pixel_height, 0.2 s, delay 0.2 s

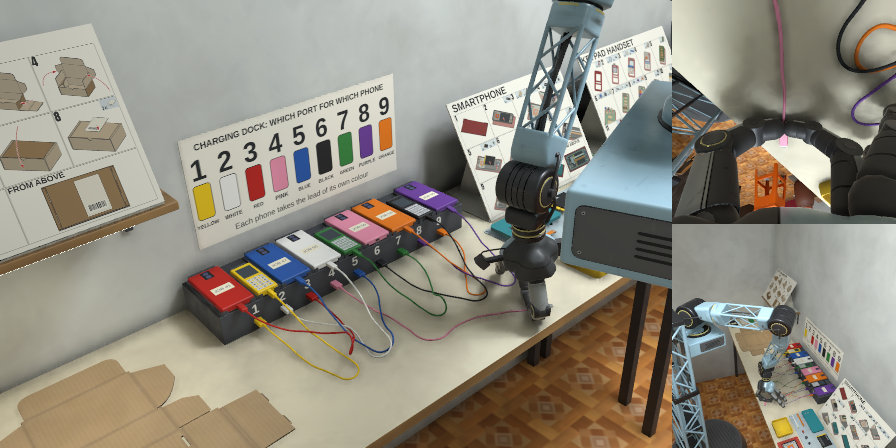R 319 818 1087, 10 99 6, -4 -5 100, 0, tips 0 -11 158, 30 125 157, 0 9 160, -30 125 157. Base. Camera 822, -4 48 88, 100 8 0

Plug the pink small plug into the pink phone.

R530307004500500500500t500512491i500488509m500478486r500488509 B500500500
